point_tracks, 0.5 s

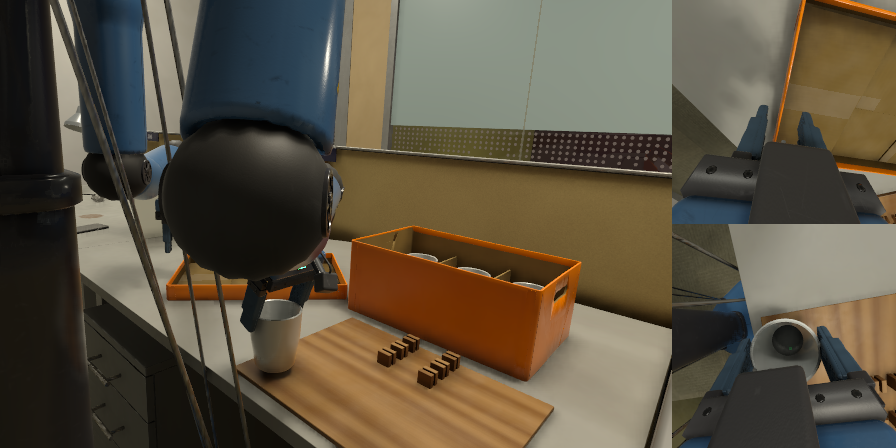R -99 139 671, -32 84 45, 69 -12 72, 81. L -387 57 1053, -5 98 21, 99 2 15, 40. Base. Camera 387, 5 -98 -21
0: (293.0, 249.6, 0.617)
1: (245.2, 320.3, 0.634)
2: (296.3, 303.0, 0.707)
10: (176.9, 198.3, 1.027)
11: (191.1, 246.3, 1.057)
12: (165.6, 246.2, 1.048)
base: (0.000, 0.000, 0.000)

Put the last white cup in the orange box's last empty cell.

0: (324.1, 195.5, 0.656)
1: (284.6, 258.6, 0.700)
2: (335.0, 254.4, 0.738)
10: (176.8, 198.3, 1.027)
11: (191.0, 246.3, 1.057)
12: (165.5, 246.2, 1.048)
